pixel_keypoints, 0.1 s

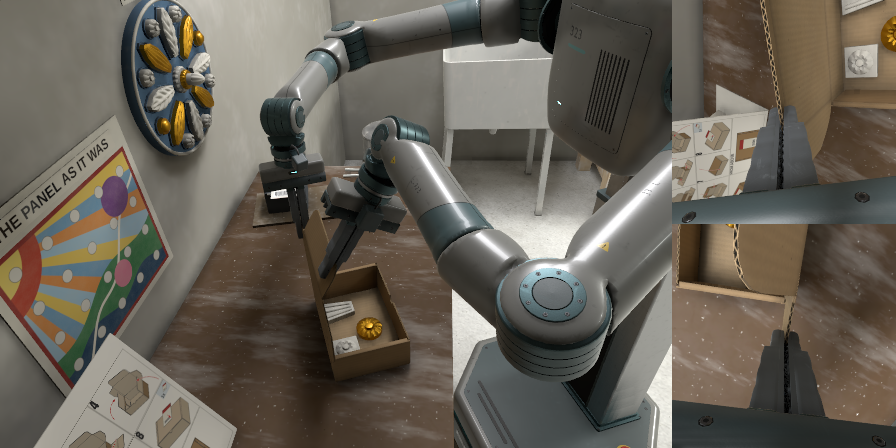R -73 15 1039, 11 85 51, -97 20 -12, 2. L -15 81 829, -43 78 46, 88 24 41, 2. Base. Camera 820, -10 -79 -61

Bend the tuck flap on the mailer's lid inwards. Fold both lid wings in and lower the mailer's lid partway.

R457435499470507499463509500 L545506534500575508493569508 B500500500
